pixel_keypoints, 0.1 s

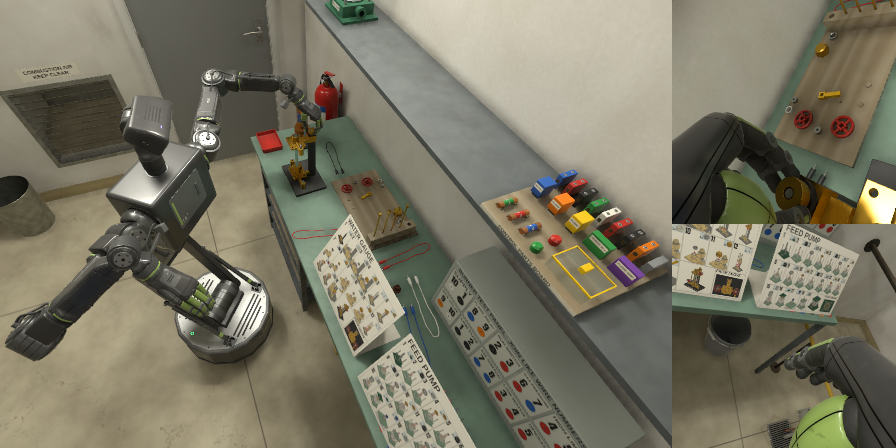R -395 201 966, -5 60 80, 95 26 -14, 96, tips 15 -12 123, 21 106 124, 4 106 125, -13 107 122, -28 104 102. L -109 -418 1570, -5 60 80, -97 -22 11, 19, tips 17 -28 124, 23 -63 125, 4 -61 125, -10 -43 56, -22 -42 51. Base. Camera 2114, 4 -60 -80

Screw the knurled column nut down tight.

R343576500337598500375617500t500500500 L475324500473359500477360500t500466486i498518494m501515493r500500500l500500500 B500500500
